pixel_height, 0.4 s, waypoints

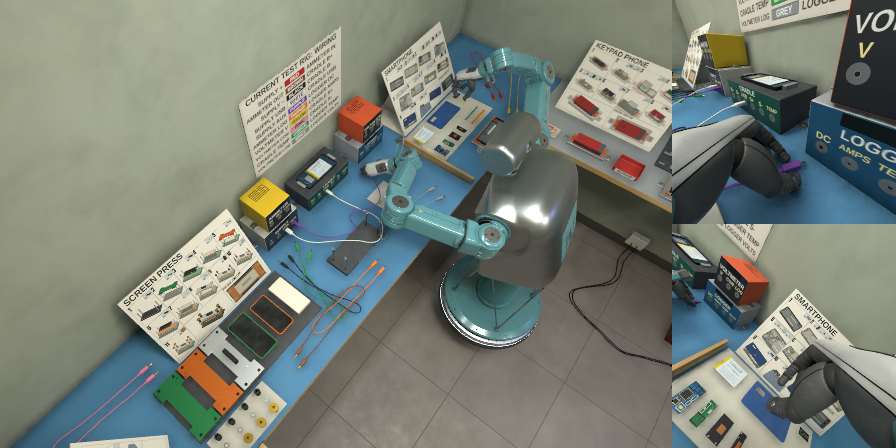R 477 1253 1378, -2 100 -3, -83 0 56, 11, tips 15 28 124, 15 65 125, 6 44 75. L 117 1459 1185, -27 77 58, 91 0 42, 11, tips 15 -29 124, 15 -65 126, 6 -44 74. Base. Camera 1474, -1 85 53, 100 1 0

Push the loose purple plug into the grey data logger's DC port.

R459094221500500500501t500499500i499500500m500500500 L366167013500500500491t500495500i501509500m500500500 B500500500
